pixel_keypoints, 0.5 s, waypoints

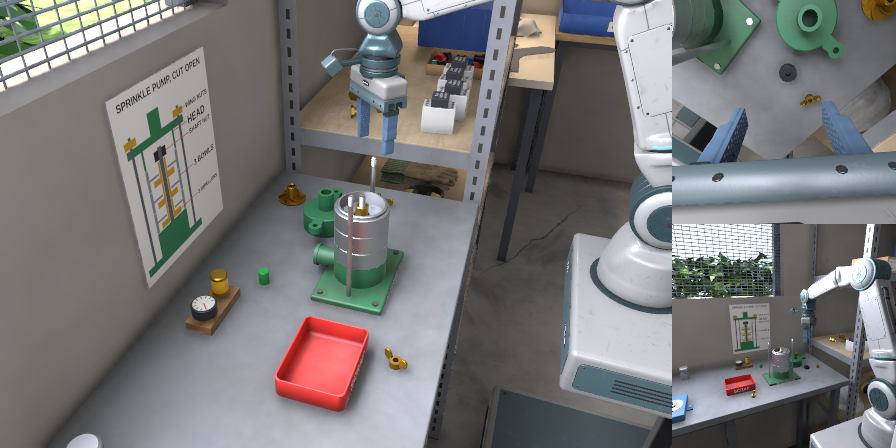R 70 -154 1014, -1 83 56, -48 -49 72, 71. Base. Camera 629, 1 -83 -56

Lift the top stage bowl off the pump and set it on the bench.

R535257383554391371513346409
